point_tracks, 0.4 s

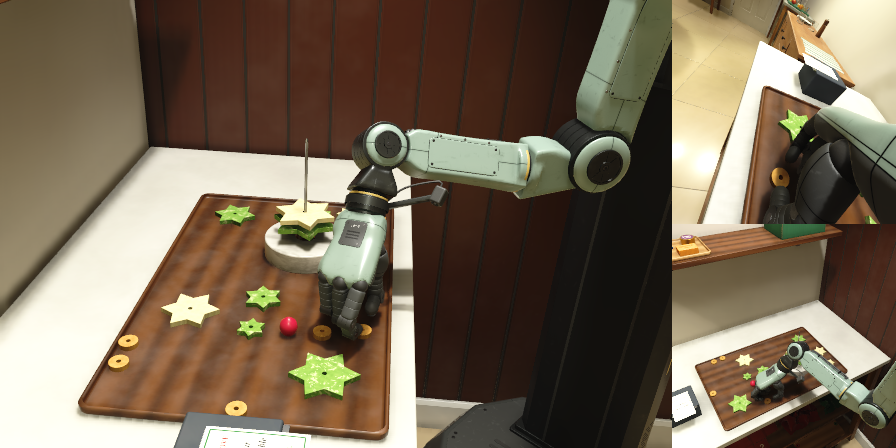R 39 149 1005, 4 90 44, -43 41 -80, 21, tips 22 28 129, 23 84 130, 8 52 89, -14 48 80. Base. Camera 624, 4 -88 -47
0: (359.3, 252.4, 0.952)
1: (367.0, 316.9, 1.021)
2: (355.9, 331.6, 0.989)
3: (0.022, 0.028, 0.129)
4: (0.023, 0.084, 0.130)
5: (0.008, 0.052, 0.089)
6: (-0.014, 0.048, 0.080)
base: (0.000, 0.000, 0.000)

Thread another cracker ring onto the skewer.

0: (358.3, 256.2, 0.954)
1: (365.8, 320.4, 1.023)
2: (354.6, 335.2, 0.990)
4: (0.023, 0.084, 0.131)
5: (0.008, 0.052, 0.090)
